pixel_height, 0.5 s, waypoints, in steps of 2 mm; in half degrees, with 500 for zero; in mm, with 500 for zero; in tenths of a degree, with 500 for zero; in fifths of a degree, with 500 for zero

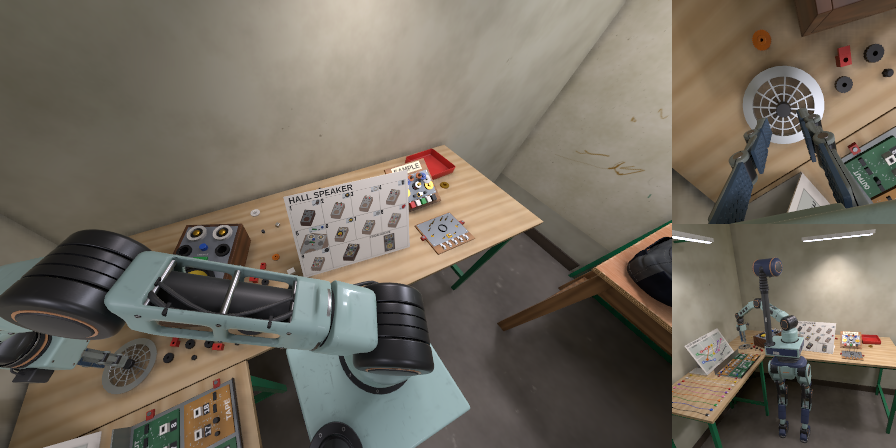R -577 661 75, 0 100 0, 100 0 3, 38. Base. Head -24 52. Camera 1548, 0 79 61, 100 0 0

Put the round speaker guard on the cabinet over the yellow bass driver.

R122362417500500501500 B500500500 E500500
